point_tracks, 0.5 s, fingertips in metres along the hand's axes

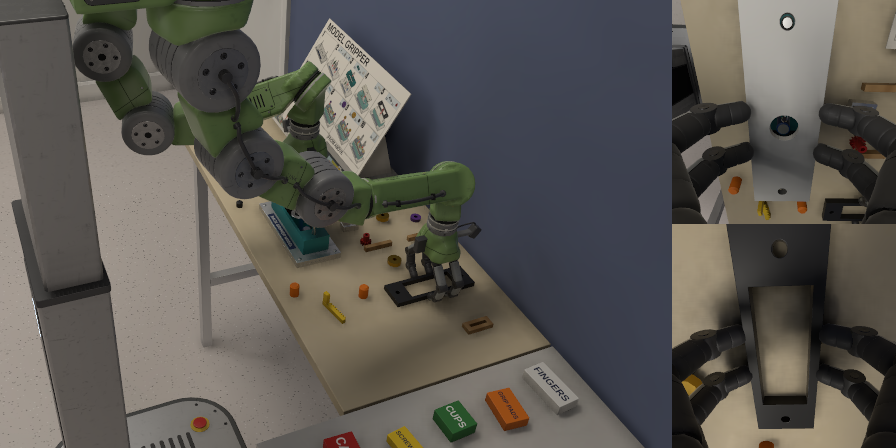R 191 125 1589, -8 79 60, 42 57 -70, 53, tips 18 -35 138, 18 34 136, -18 34 136, -18 -35 136. L -74 -63 1642, -8 79 61, 90 -20 38, 49, tips 18 33 134, 18 -32 133, -18 -32 133, -18 32 133. Base. Camera 1050, 8 -79 -60
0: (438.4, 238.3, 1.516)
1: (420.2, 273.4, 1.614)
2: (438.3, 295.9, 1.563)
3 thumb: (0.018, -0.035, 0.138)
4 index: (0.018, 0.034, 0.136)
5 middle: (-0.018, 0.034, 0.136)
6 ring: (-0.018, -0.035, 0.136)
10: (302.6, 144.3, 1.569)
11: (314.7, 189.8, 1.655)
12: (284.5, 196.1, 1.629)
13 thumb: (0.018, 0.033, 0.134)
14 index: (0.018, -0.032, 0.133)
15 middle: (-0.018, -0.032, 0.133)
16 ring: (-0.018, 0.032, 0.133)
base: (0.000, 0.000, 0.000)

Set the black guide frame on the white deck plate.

0: (438.3, 238.4, 1.517)
1: (421.9, 275.8, 1.609)
2: (436.4, 293.8, 1.568)
3 thumb: (0.018, -0.025, 0.136)
4 index: (0.018, 0.019, 0.132)
5 middle: (-0.018, 0.019, 0.132)
6 ring: (-0.018, -0.019, 0.133)
10: (302.4, 146.9, 1.573)
11: (311.3, 192.9, 1.656)
12: (287.6, 197.8, 1.636)
13 thumb: (0.018, 0.024, 0.130)
14 index: (0.018, -0.018, 0.128)
15 middle: (-0.018, -0.018, 0.128)
16 ring: (-0.018, 0.019, 0.128)
